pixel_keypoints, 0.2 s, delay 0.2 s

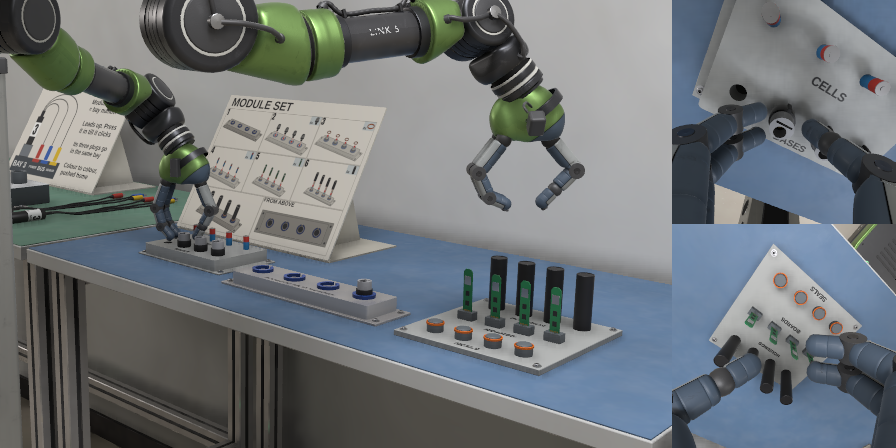R 231 -18 1168, -2 98 20, -100 -1 -4, 32, tips 0 -25 129, 12 24 131, -12 24 131. L -265 13 1646, -3 98 19, 96 8 -29, 29, tips 0 23 145, 12 -22 147, -12 -22 147. Base. Camera 388, 2 -98 -20

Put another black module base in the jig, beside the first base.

R689332500706477500661476500t500500500i500501500m500501500 L349409500360512501339509500t500495500i500505500m500505500 B500500500
